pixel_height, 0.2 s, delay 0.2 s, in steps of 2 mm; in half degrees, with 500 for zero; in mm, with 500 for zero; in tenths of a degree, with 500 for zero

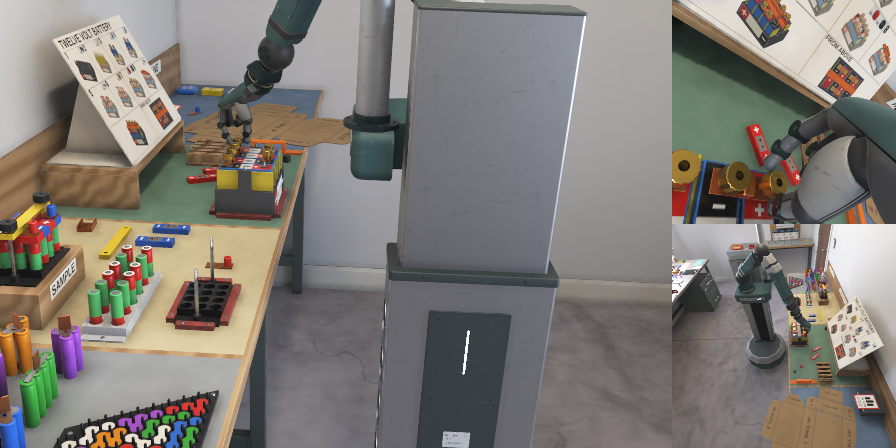R -205 479 1688, 6 99 9, -84 0 55, 7, tips 4 31 124, 26 61 125, 7 45 69. Base. Camera 1431, 1 37 93, 100 -4 0

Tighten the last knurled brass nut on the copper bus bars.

R237137476500500500505t503498500i498504500m500500499 B500500500
